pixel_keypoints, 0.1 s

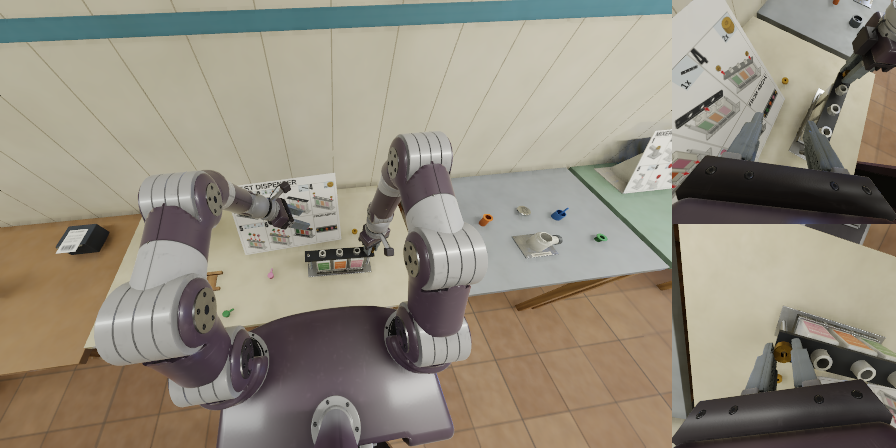R 129 92 829, 0 57 82, -85 44 -30, 23. L -120 -18 786, 61 19 77, 42 74 -52, 56. Base. Camera 1713, 0 -57 -82

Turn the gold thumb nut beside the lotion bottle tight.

R538511499536536491531537506 L437479500 B500500500
